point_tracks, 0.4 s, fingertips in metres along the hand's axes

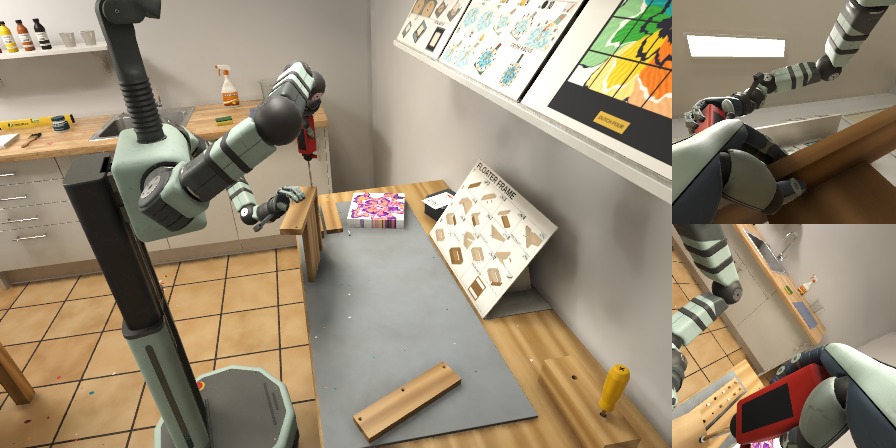R -100 -255 1201, 2 78 62, -32 -58 75, 27, tips -14 17 98, 19 51 103, 5 62 105, -12 62 102. L -114 -57 1220, 72 33 -61, 6 85 53, 12, tips 10 -27 104, 14 -51 105, 2 -52 105, -12 -52 102. Base. Camera 816, -7 -85 -53
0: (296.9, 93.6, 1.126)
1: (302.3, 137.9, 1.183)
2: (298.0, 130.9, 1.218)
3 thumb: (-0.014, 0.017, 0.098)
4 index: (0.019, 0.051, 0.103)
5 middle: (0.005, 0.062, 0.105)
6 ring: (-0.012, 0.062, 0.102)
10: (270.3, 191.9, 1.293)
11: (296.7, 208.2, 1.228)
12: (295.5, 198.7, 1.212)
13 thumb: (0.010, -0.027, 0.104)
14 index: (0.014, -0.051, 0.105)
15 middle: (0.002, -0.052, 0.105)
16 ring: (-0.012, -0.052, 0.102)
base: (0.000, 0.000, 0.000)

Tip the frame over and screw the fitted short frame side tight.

0: (298.7, 100.1, 1.135)
1: (302.5, 142.8, 1.197)
2: (299.7, 138.1, 1.220)
3 thumb: (0.016, 0.066, 0.075)
4 index: (0.017, 0.031, 0.093)
5 middle: (0.004, 0.044, 0.098)
6 ring: (-0.010, 0.054, 0.100)
10: (270.5, 191.9, 1.293)
11: (296.6, 206.5, 1.225)
12: (295.8, 200.5, 1.214)
13 thumb: (0.017, -0.061, 0.085)
14 index: (0.017, -0.030, 0.095)
15 middle: (0.003, -0.043, 0.102)
16 ring: (-0.011, -0.048, 0.101)
